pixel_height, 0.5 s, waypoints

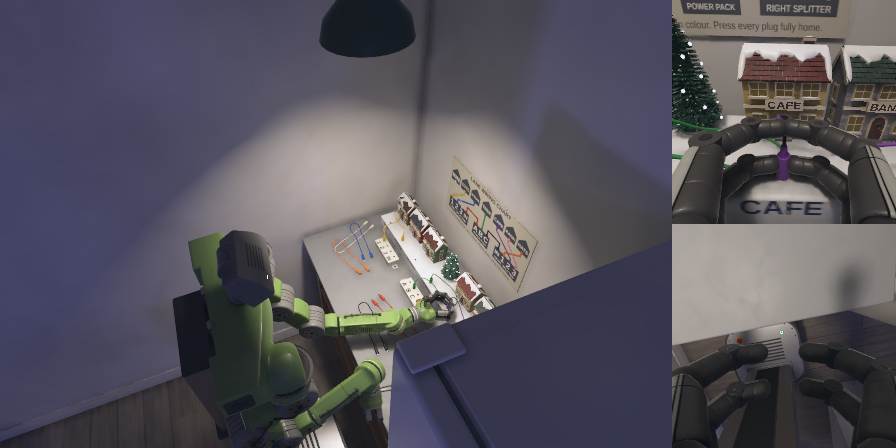R 20 1482 581, 0 100 0, 18 0 -98, 25, tips 18 -21 131, 18 20 130, -18 21 130, -18 -21 130. L 356 1442 964, 93 7 36, 36 0 -93, 0, tips 18 5 132, 18 -5 130, -18 -11 130, -18 11 130. Base. Camera 1532, -5 71 70, 100 7 0

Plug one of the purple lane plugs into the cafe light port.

R371406049500500500500i500500500m500500500r500500500 L450302084499500503500t501480482i500528475m500528479r500473479 B500500500
